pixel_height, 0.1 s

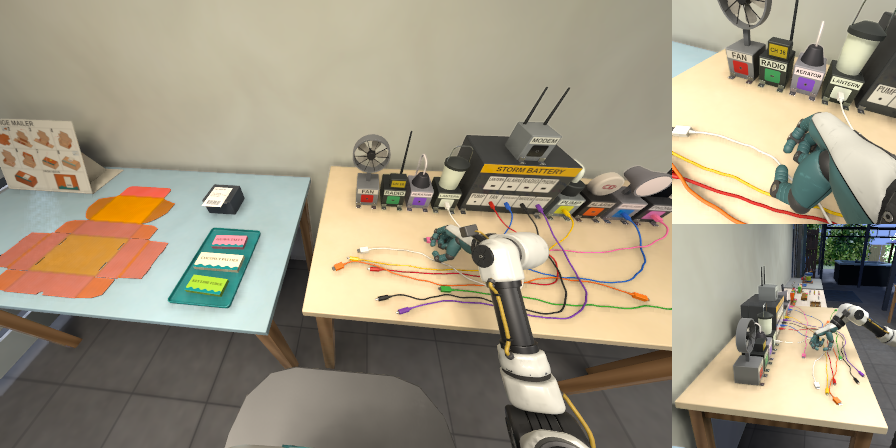R 276 535 384, -47 88 7, 13 0 99, 8, tips 17 31 106, 18 64 108, 6 44 75, -10 41 66, -22 39 60. Base. Camera 582, 0 74 68, 100 1 0

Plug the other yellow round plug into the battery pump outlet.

R431250048500500500501t500499500i499500500m500499500l500500499 B494553501
